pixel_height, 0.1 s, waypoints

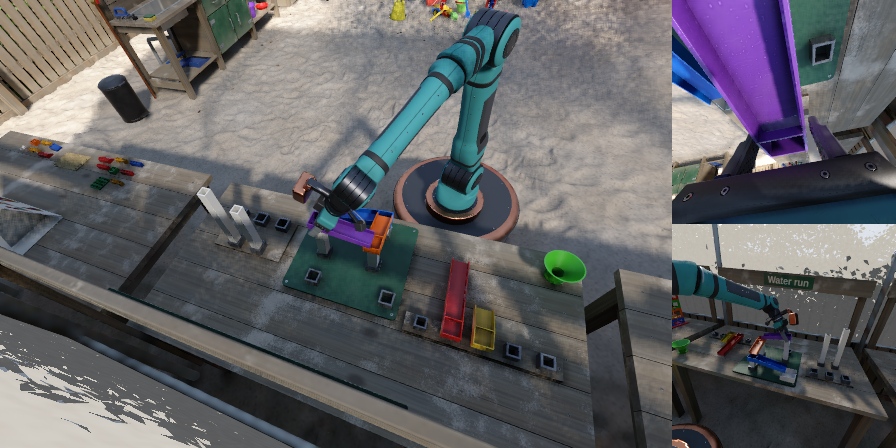R -130 712 527, -52 83 19, -35 0 -94, 66. Camera 893, -9 81 59, 99 11 0

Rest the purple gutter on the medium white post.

R317221184500500500500
